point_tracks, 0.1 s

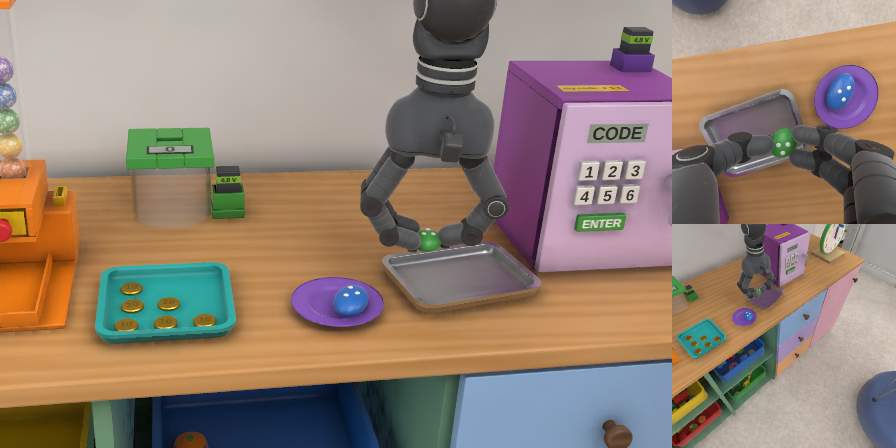R 100 20 937, -6 89 44, -100 -6 0, 19, tips 0 -23 158, 15 18 160, -15 18 160. Camera 1183, 5 -90 -44
0: (437.4, 139.6, 0.883)
1: (442.9, 242.5, 0.937)
2: (407.9, 240.2, 0.937)
3: (0.000, -0.023, 0.158)
4: (0.015, 0.018, 0.160)
5: (-0.015, 0.018, 0.160)

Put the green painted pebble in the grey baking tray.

0: (460.6, 138.8, 0.892)
1: (458.6, 241.3, 0.943)
2: (436.7, 238.3, 0.947)
3: (0.000, -0.021, 0.158)
4: (0.015, 0.017, 0.159)
5: (-0.015, 0.015, 0.159)
